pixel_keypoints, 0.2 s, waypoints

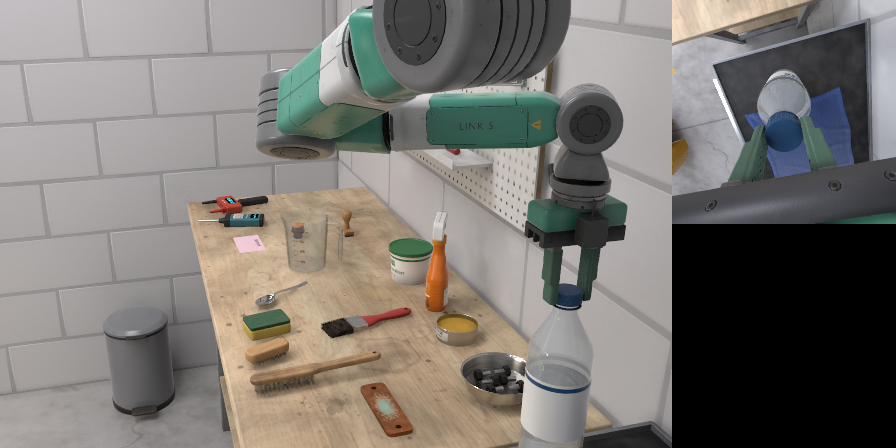R 295 86 912, 0 94 35, 97 -9 22, 36. Base. Camera 783, -1 -94 -35

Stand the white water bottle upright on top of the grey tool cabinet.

R735514517709645517741639514 B500500500
